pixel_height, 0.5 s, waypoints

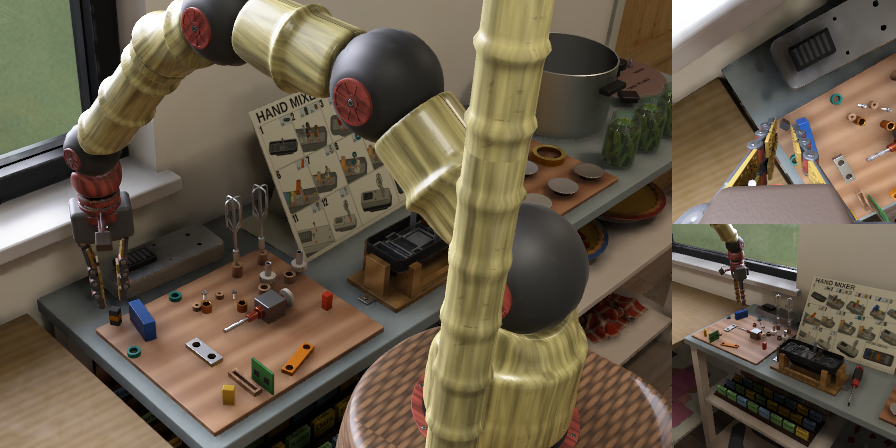R -327 955 1235, -1 100 8, 96 -2 29, 22. Base. Camera 1038, 2 55 84, 100 -5 0

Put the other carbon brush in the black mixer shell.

R109290082503563502500 B500500500
